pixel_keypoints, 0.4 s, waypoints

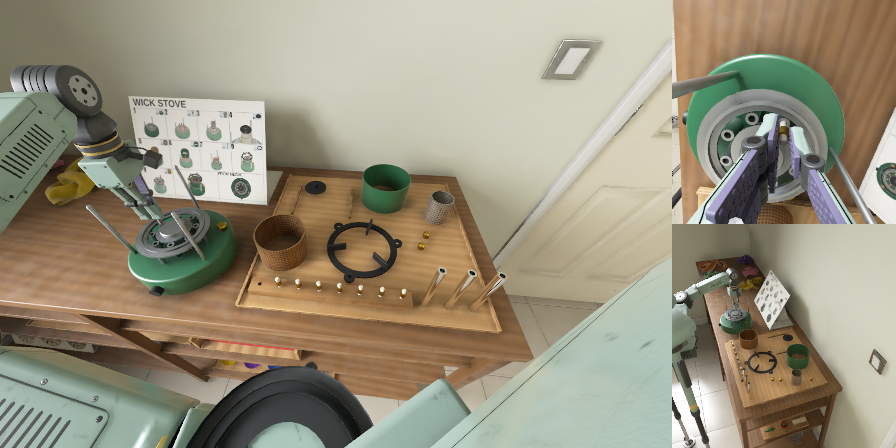R -421 -33 537, 0 69 72, -7 -72 69, 10. Base. Head -28 46. Camera 507, 0 -69 -72

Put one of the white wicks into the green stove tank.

R285415517316488519321478510 B500500500
